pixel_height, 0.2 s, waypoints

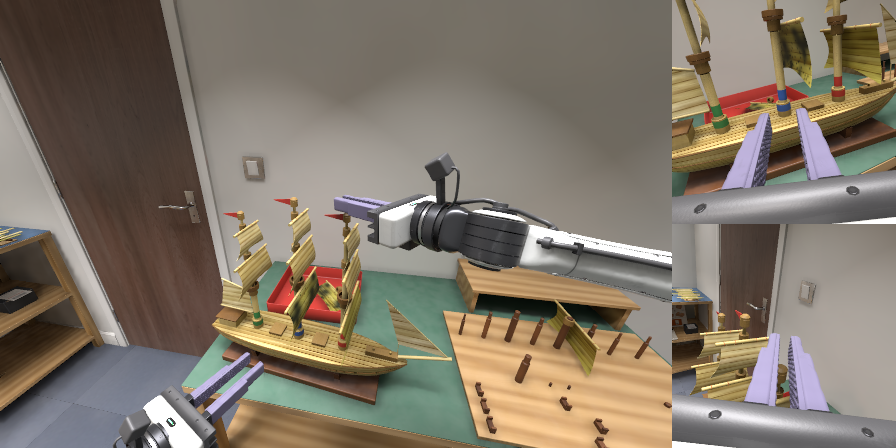R 16 160 464, -65 9 75, 76 0 66, 11. L -175 478 362, 54 9 84, 84 0 -54, 30. Base. Camera 623, 0 40 92, 100 0 0

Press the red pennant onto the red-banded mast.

R343203463500500500489 L250365145 B500500500
